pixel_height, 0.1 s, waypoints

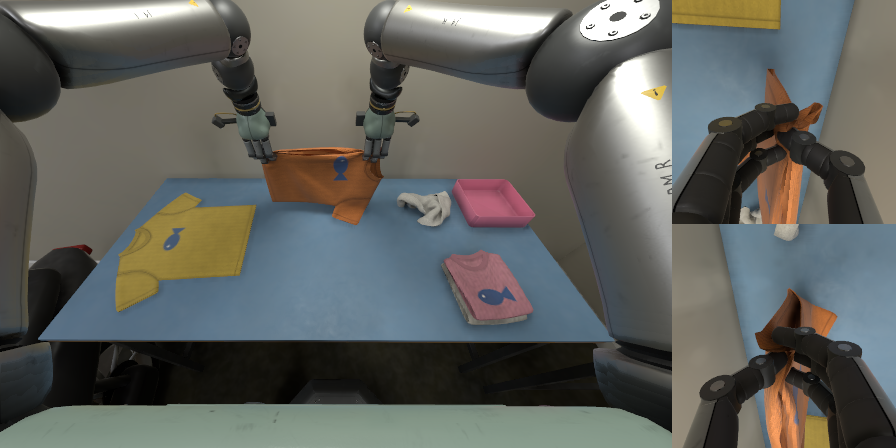R 107 358 586, 0 97 24, 1 24 -97, 2, tips 0 -6 142, 23 -1 142, 0 14 147, -23 5 145. L -202 357 579, 0 97 24, -2 -24 97, 1, tips 0 3 142, 23 3 141, 0 -15 148, -23 -3 144. Base. Head 0 49. Camera 602, 0 75 66, 100 0 0

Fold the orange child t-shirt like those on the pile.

R372143265502500500498t500519488i500498499m500483494r500491496 L265144265502500500499t500482488i500501499m500521492r500507496 B500500500 E501500
